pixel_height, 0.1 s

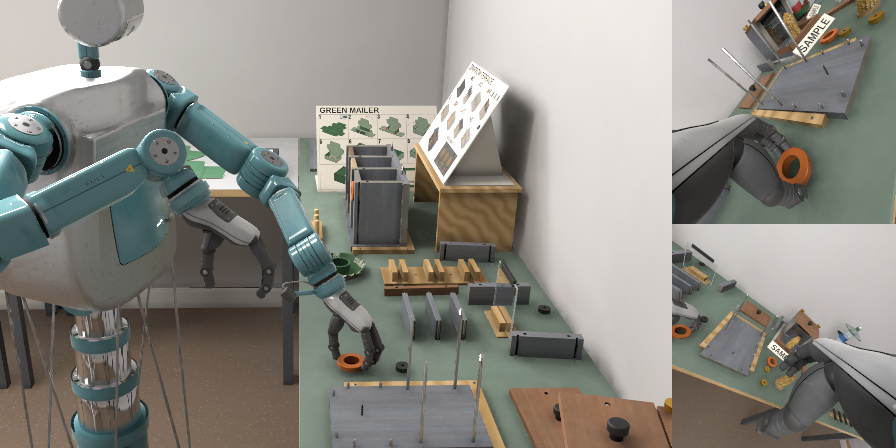R -144 484 996, 0 100 -1, 97 0 -25, 71, tips 15 4 124, 24 89 125, 7 90 125. L 44 767 1249, 0 100 0, -89 0 46, 51, tips 15 -13 124, 24 -78 126, 6 -78 126. Base. Camera 788, 1 36 93, 100 -2 0

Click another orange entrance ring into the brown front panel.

R235283303500500500499t500500500i500500500m500500500 L351357020500500500482t502471494i499511498m500513496 B500500500
